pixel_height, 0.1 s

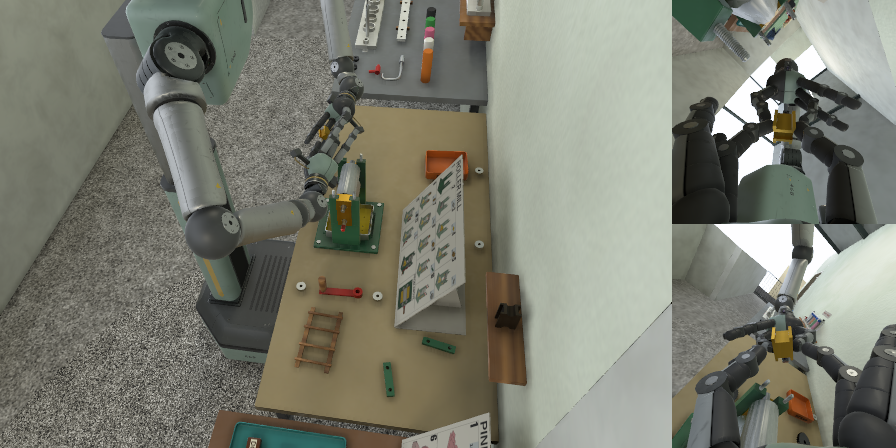R -74 945 1039, 13 -1 99, 71 -70 -10, 40, tips 0 -30 145, 23 103 129, 0 28 147, -23 102 129. L -58 957 1086, -26 -10 -96, 70 -71 -11, 19, tips 0 19 144, 23 -80 145, 0 -18 145, -23 -78 145. Base. Camera 1277, -4 78 62, 100 5 0

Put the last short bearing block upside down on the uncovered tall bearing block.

R325137332500500500499t500500500i500500499m500500500r500500500 L330131321499500500485t500485494i500499500m500523490r500500500 B500500500
